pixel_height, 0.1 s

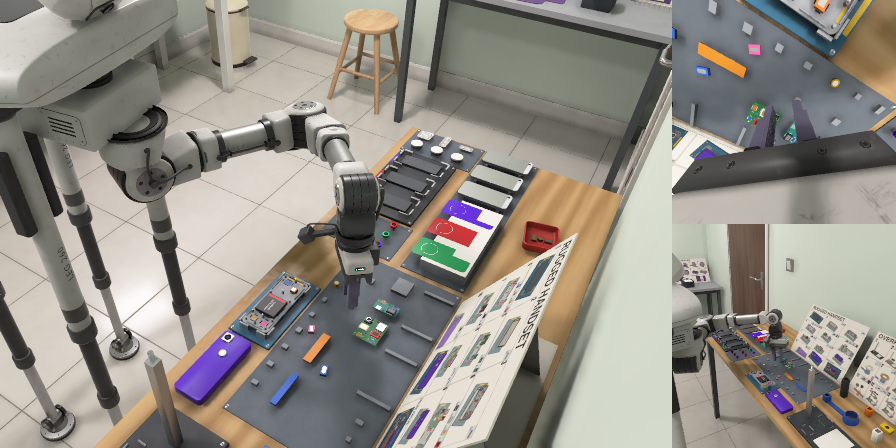R 52 815 743, -1 99 -11, -17 11 98, 25. Base. Camera 870, 2 65 76, 100 -3 0

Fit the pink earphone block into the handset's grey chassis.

R326307046509522498500 B500500500
